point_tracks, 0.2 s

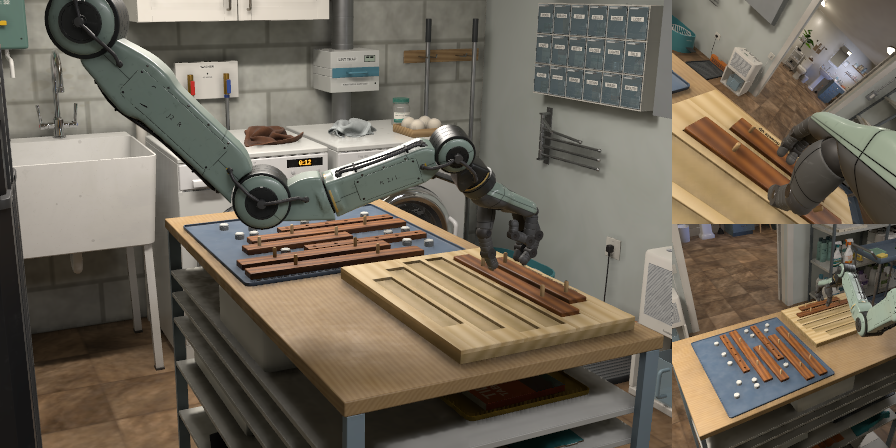R 324 63 1617, 8 96 26, 90 -18 39, 44, tips 18 24 148, 31 89 150, 8 87 150, -13 52 68. Base. Camera 568, 0 -96 -27
0: (503.9, 195.0, 1.586)
1: (491.7, 259.8, 1.605)
2: (519.7, 253.1, 1.630)
3: (0.018, 0.024, 0.148)
4: (0.031, 0.089, 0.150)
5: (0.008, 0.087, 0.150)
6: (-0.013, 0.052, 0.068)
base: (0.000, 0.000, 0.000)

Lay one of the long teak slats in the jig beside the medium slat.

0: (487.6, 181.9, 1.611)
1: (476.9, 246.1, 1.629)
2: (502.2, 239.0, 1.658)
3: (0.019, 0.025, 0.148)
4: (0.030, 0.087, 0.150)
6: (-0.013, 0.049, 0.076)
